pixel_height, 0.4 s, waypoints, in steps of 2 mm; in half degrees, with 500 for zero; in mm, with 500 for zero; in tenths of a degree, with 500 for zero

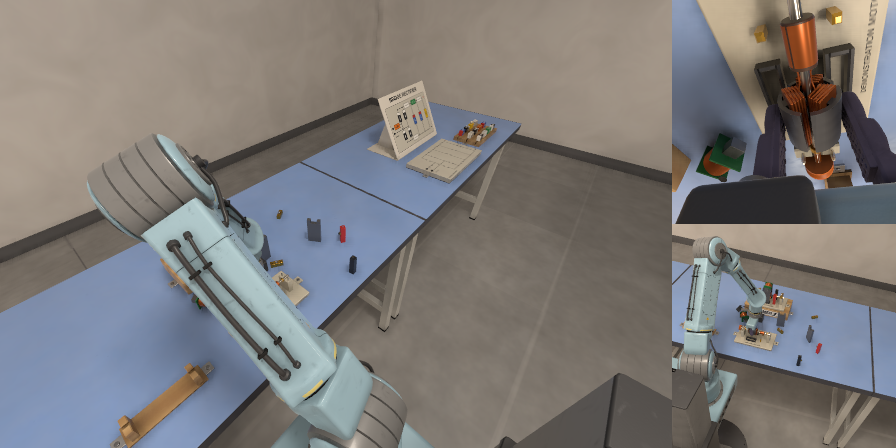R -213 638 475, 0 100 0, 75 0 -66, 39. Base. Camera 1458, 0 65 76, 100 0 0

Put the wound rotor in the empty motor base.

R255292408500498500461 B500500500
